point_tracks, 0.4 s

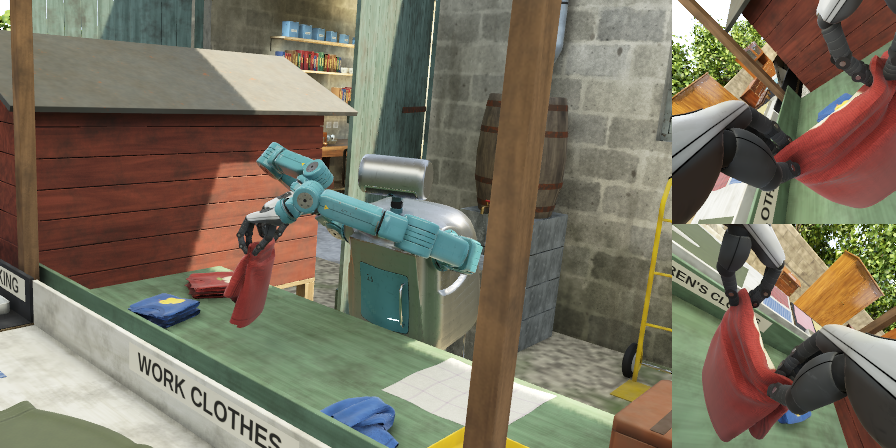R -180 38 1900, -22 97 13, -89 -14 -44, 3, tips 17 40 123, 20 58 125, 4 58 125. L -215 66 1761, -31 91 29, 89 39 -25, 4, tips 15 -39 124, 24 -57 125, 4 -58 125. Base. Camera 718, 6 -98 -20
0: (279.5, 194.7, 1.884)
1: (274.3, 237.1, 1.905)
2: (266.7, 236.0, 1.895)
3: (0.017, 0.040, 0.123)
4: (0.020, 0.058, 0.125)
5: (0.004, 0.058, 0.125)
10: (264.8, 206.2, 1.727)
11: (255.6, 250.4, 1.758)
12: (247.6, 246.8, 1.764)
13: (0.015, -0.039, 0.124)
14: (0.024, -0.057, 0.125)
15: (0.004, -0.058, 0.125)
base: (0.000, 0.000, 0.000)

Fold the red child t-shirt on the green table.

0: (267.4, 192.4, 1.873)
1: (262.0, 235.1, 1.892)
2: (255.8, 234.5, 1.880)
3: (0.018, 0.061, 0.113)
4: (0.020, 0.041, 0.118)
5: (0.005, 0.050, 0.121)
10: (264.8, 204.1, 1.715)
11: (254.3, 248.9, 1.742)
12: (247.0, 246.1, 1.744)
13: (0.018, -0.064, 0.112)
14: (0.020, -0.040, 0.117)
15: (0.004, -0.048, 0.121)
